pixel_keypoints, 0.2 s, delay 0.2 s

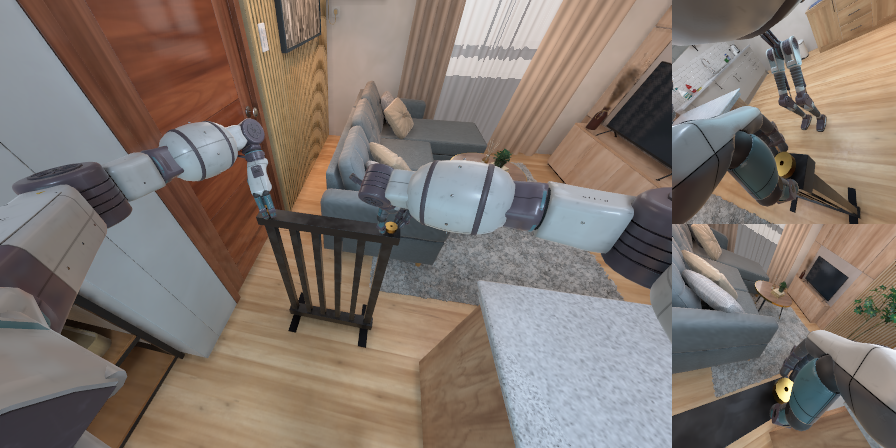R 185 3 755, -2 68 73, 85 -37 37, 50, tips 21 23 153, 30 93 155, 6 93 154. L -256 -58 817, 3 69 72, -42 -65 64, 50, tips 22 -23 153, 30 -93 154, 6 -93 155. Base. Head 20 46. Camera 1458, 0 -69 -72

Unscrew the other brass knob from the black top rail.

R560460499547504506560497491t500510500i500490500m500490500 L421434499428469493430483504t500490500i500510500m500510500 B500500500
